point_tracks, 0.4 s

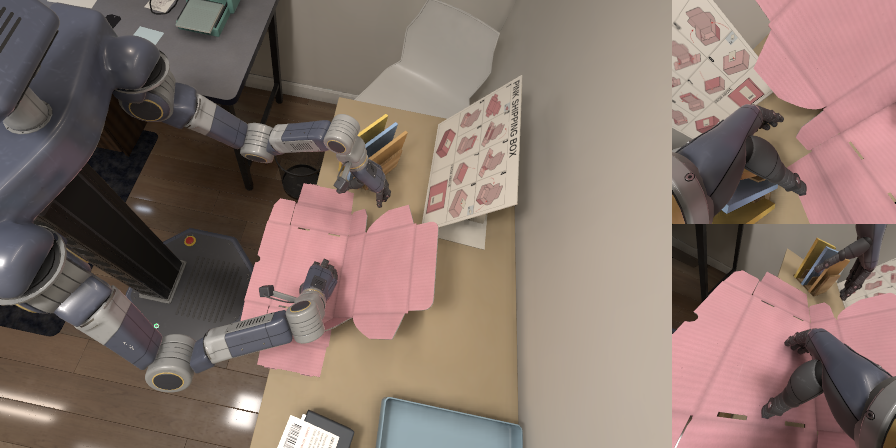R -68 162 977, -17 33 93, 38 -85 37, 96, tips 15 -11 123, 21 106 124, 4 108 126, -13 107 122, -28 104 102. L 68 -75 1008, -25 38 89, -95 -27 -15, 96, tips 15 12 123, 21 -106 124, 4 -106 125, -13 -107 122, -28 -104 102. Base. Camera 1753, 7 -42 -91
0: (314.8, 275.0, 0.865)
1: (300.3, 304.3, 0.955)
2: (318.0, 264.6, 0.998)
3: (0.015, -0.011, 0.123)
4: (0.021, 0.106, 0.124)
5: (0.004, 0.108, 0.126)
6: (-0.013, 0.107, 0.122)
7: (-0.028, 0.104, 0.102)
10: (374.5, 173.8, 0.901)
11: (339.5, 189.6, 1.000)
12: (379.3, 201.6, 1.017)
13: (0.015, 0.012, 0.123)
14: (0.021, -0.106, 0.124)
15: (0.004, -0.106, 0.125)
16: (-0.013, -0.107, 0.122)
17: (-0.028, -0.104, 0.102)
base: (0.000, 0.000, 0.000)

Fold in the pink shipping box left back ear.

0: (315.3, 275.4, 0.875)
1: (299.6, 305.3, 0.962)
2: (317.3, 266.3, 1.008)
5: (0.003, 0.103, 0.126)
10: (368.4, 188.8, 0.947)
11: (335.7, 202.4, 1.046)
12: (373.8, 213.4, 1.063)
13: (0.016, 0.011, 0.123)
14: (0.022, -0.106, 0.124)
15: (0.004, -0.105, 0.125)
